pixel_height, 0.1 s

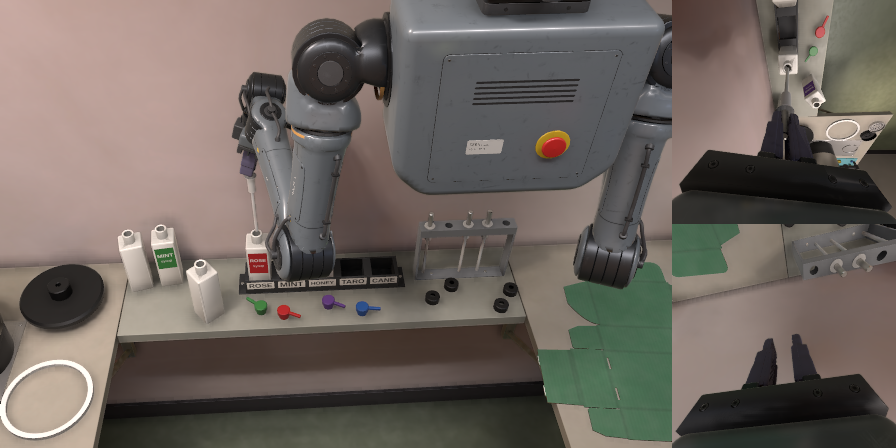R 512 971 1195, -4 89 45, -100 -1 -6, 24. L -185 946 1141, -25 97 5, -19 0 -98, 10. Base. Camera 1336, 1 70 71, 100 -1 0

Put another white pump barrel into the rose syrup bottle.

R557161365 L248168384500500500490 B500500500
